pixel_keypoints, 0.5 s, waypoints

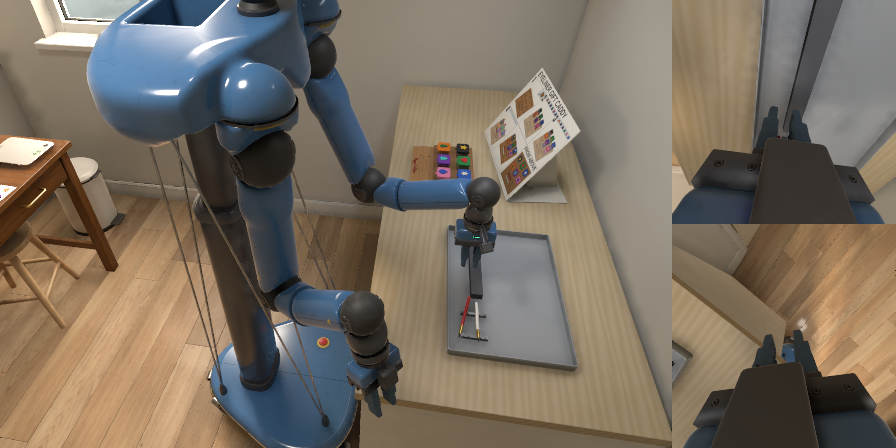R 89 343 932, 20 86 48, -76 44 -47, 28. L 348 95 1267, 4 75 66, 99 8 -14, 19. Base. Camera 1840, -1 -74 -67

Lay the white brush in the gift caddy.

R535697500 L651575415650627420634624421 B500500500
